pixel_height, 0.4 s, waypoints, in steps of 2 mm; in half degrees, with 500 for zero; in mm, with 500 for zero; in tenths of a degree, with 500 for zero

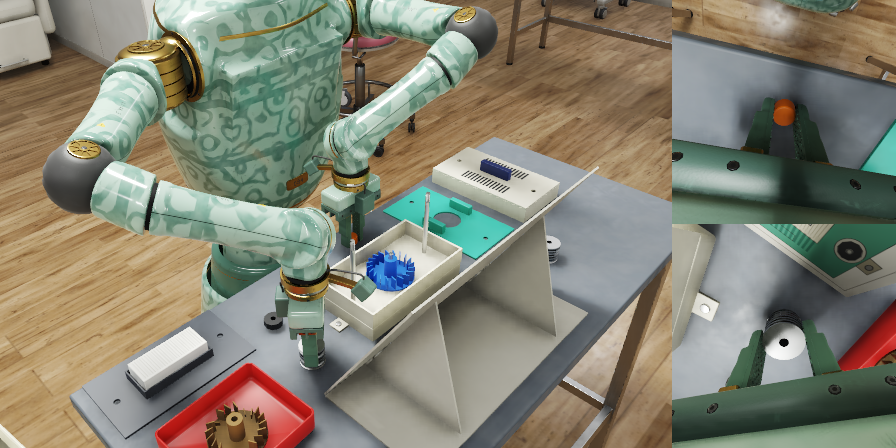R -56 705 669, 1 100 0, -1 0 -100, 39. L 11 724 971, 0 100 -1, 72 1 70, 21. Base. Camera 1536, -2 58 81, 100 3 0

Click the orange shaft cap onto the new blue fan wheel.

R311346415500500500490 L357219436500468500479 B500500500
